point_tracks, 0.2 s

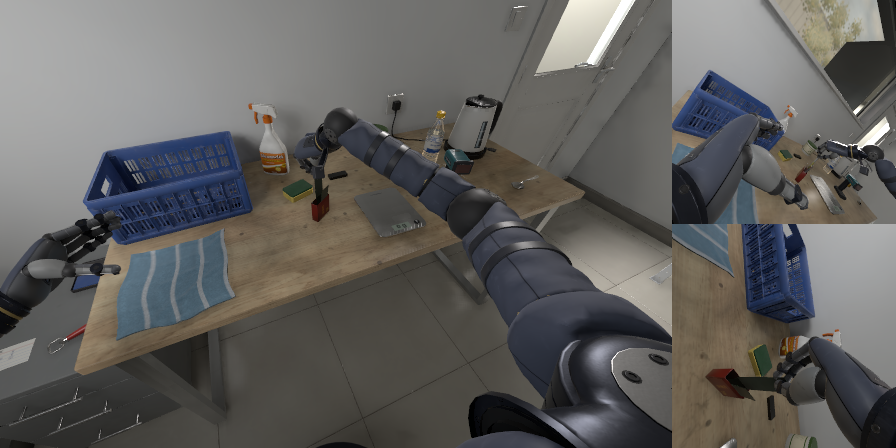R -60 -155 744, 16 32 94, -93 -28 25, 0, tips 15 40 124, 24 53 125, 5 51 125, -10 43 56, -22 42 51. L -395 32 458, 87 -26 42, 46 75 -48, 96, tips 15 12 123, 21 -106 124, 4 -106 125, -13 -107 122, -28 -104 102. Camera 591, 0 -72 -69
0: (302.1, 143.1, 0.632)
1: (317.0, 169.3, 0.742)
2: (310.6, 167.7, 0.747)
3: (0.015, 0.040, 0.124)
4: (0.024, 0.053, 0.125)
5: (0.005, 0.051, 0.125)
6: (-0.010, 0.043, 0.056)
7: (-0.022, 0.042, 0.051)
10: (14.2, 263.4, 0.408)
11: (110.7, 268.5, 0.430)
12: (107.9, 216.7, 0.486)
13: (0.015, 0.012, 0.123)
14: (0.021, -0.106, 0.124)
15: (0.004, -0.106, 0.125)
16: (-0.013, -0.107, 0.122)
17: (-0.028, -0.104, 0.102)

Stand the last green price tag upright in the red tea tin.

0: (303.2, 153.5, 0.649)
1: (317.3, 177.7, 0.759)
2: (311.0, 176.0, 0.764)
3: (0.015, 0.047, 0.122)
4: (0.023, 0.049, 0.124)
5: (0.006, 0.046, 0.122)
6: (-0.010, 0.044, 0.055)
7: (-0.021, 0.042, 0.051)
10: (14.1, 263.4, 0.407)
11: (110.7, 268.6, 0.430)
12: (107.8, 216.7, 0.486)
